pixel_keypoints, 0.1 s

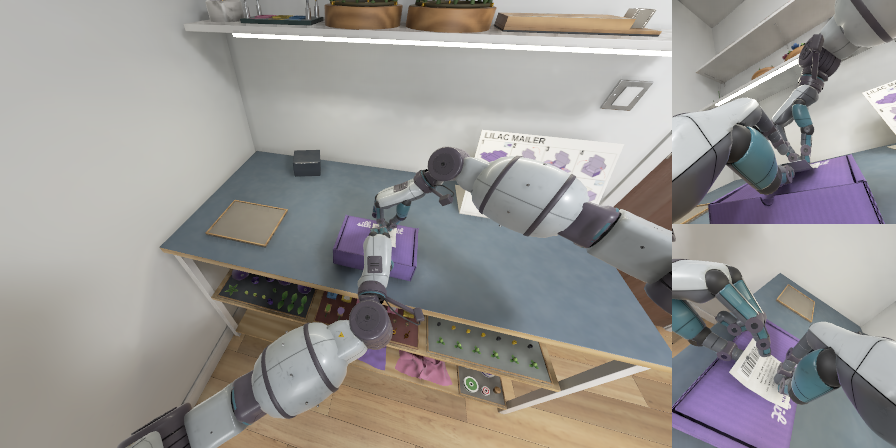R 159 9 749, -1 73 68, -96 -19 19, 0, tips 20 54 152, 31 62 154, 6 62 153. L 132 46 686, 23 -24 94, 12 97 21, 9, tips 20 -36 152, 23 -78 155, 9 -54 85. Base. Head 0 45. Camera 1447, 0 -71 -70

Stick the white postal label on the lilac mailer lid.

R555461513552508511546506511t505528487i498483492m501493497 L543545503546532504545512501t503510501i500499500m500500503 B500500500 E499500
